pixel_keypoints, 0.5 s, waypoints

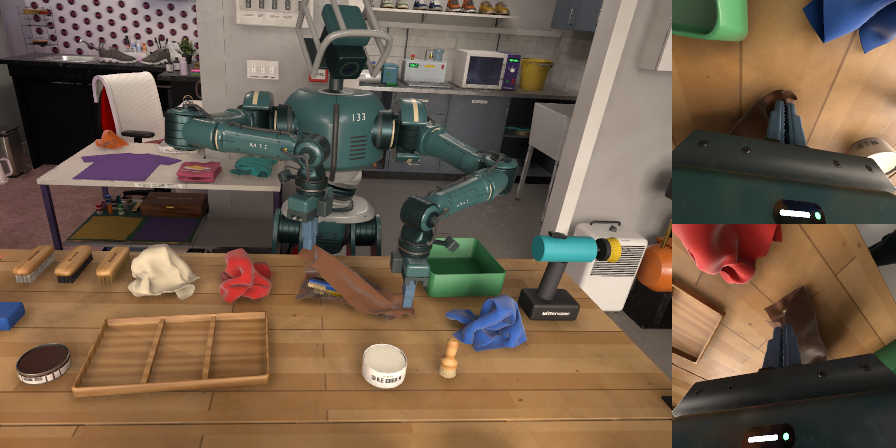R -59 41 1019, -6 91 42, 49 -34 80, 2. L 155 167 1007, -6 90 43, 3 44 -90, 3. Base. Camera 604, 6 -90 -43

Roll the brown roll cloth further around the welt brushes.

R472470485468548488471544484 L576541500570616503568608497 B500500500
